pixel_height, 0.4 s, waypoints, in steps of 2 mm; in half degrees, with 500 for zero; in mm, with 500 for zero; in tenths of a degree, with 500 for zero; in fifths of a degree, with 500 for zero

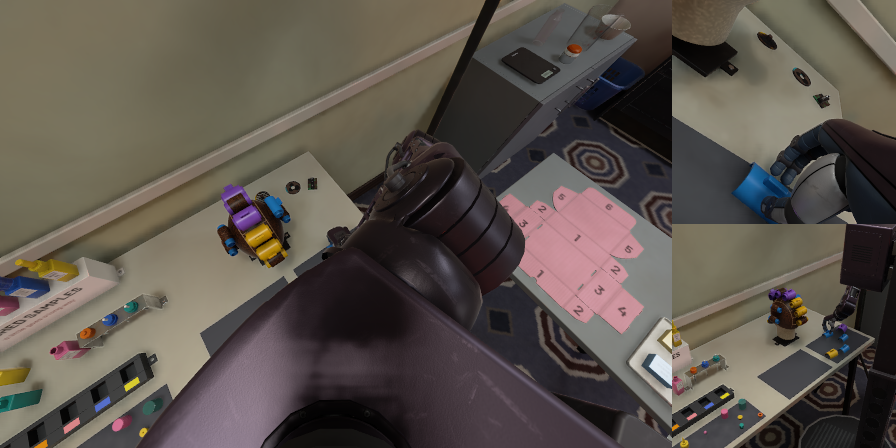R -2 756 259, 0 100 0, -45 0 89, 18, tips 13 24 104, 20 54 105, 5 55 105, -8 34 55, -18 33 50. Base. Head -51 66. Camera 1549, 0 91 41, 100 0 0

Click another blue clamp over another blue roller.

R335244397500500500485t500507500i500493500m500490500r500500500l500500500 B500500500 E501499
